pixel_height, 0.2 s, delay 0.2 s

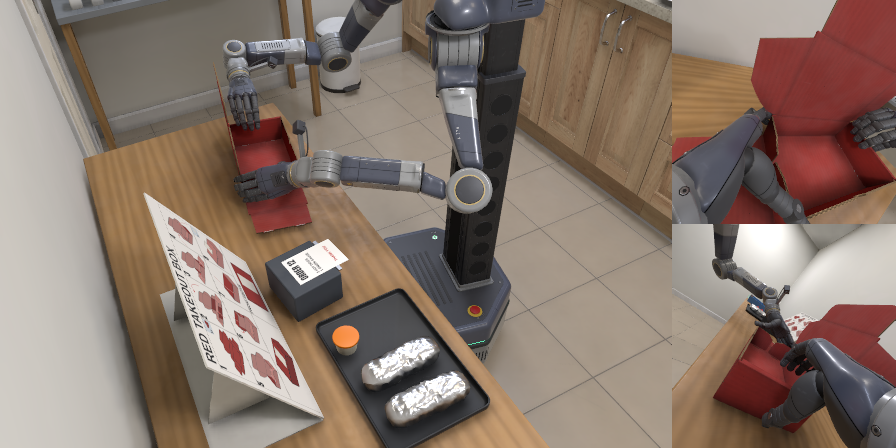R -274 848 1338, 13 82 -55, 19 -57 -80, 72, tips 15 -5 125, 21 82 125, 4 82 125, -13 82 121, -27 84 109. L -217 860 1142, -18 54 82, 96 -9 28, 96, tips 17 37 106, 21 -130 107, 4 -130 108, -13 -131 104, -30 -124 84. Base. Camera 916, -4 67 74, 100 6 0

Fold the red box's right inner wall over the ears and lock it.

R253126064512502518484t500513500i500496500m500495500r500497500l500497500 L269174048499501504500t481491504i500501500m500500500r500500500l500500499 B500500500
